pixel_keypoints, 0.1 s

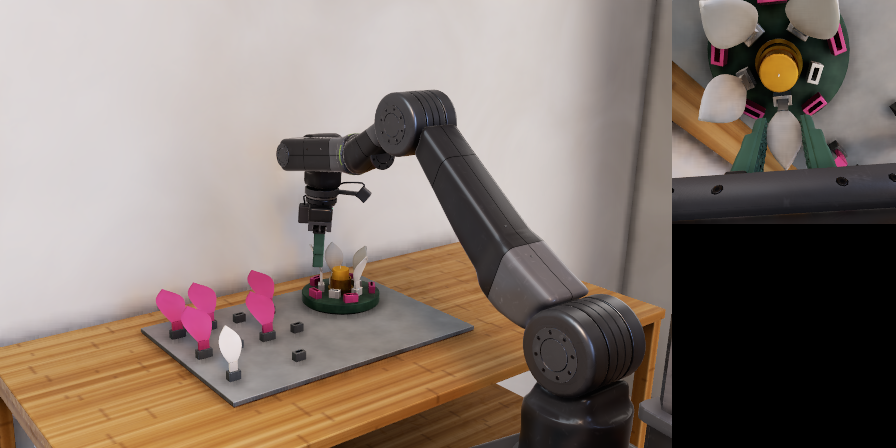R -37 71 1673, -6 96 26, 0 26 -96, 31. Base. Camera 1430, 1 -96 -27

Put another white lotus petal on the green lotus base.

R484473502482551500481561504 B500500500
